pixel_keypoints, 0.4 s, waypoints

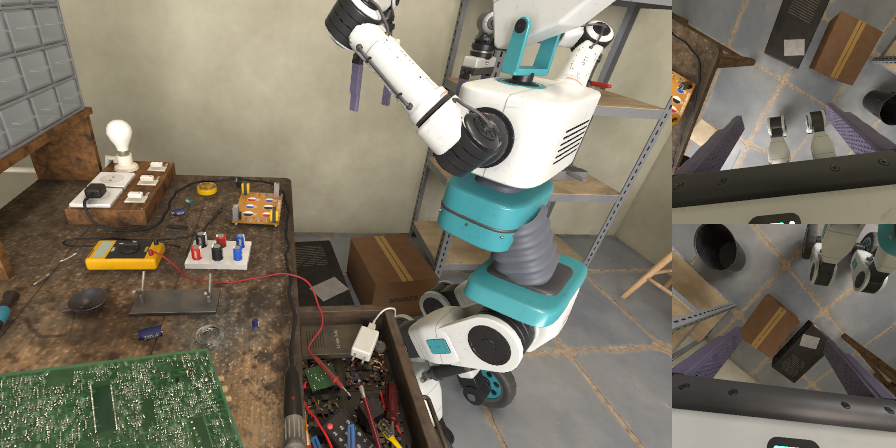R 423 -365 1231, -9 86 51, -70 31 -65, 128. L 97 -337 1061, -9 86 51, 70 -31 65, 128. Base. Camera 486, 9 -85 -51

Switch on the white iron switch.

R639273499639328499617336499 L540250499549315499516324499 B515500550
